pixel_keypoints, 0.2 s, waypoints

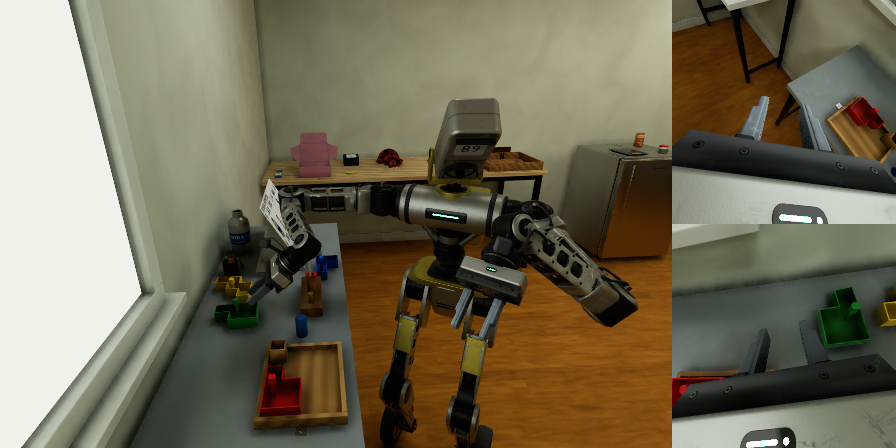R -230 197 1069, -73 67 13, -18 -37 91, 40. L 238 182 687, -49 82 -28, -75 -23 62, 40. Base. Camera 735, -3 -93 -37

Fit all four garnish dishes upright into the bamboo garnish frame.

R440551541410600543411583541 L658565500617642500649662500
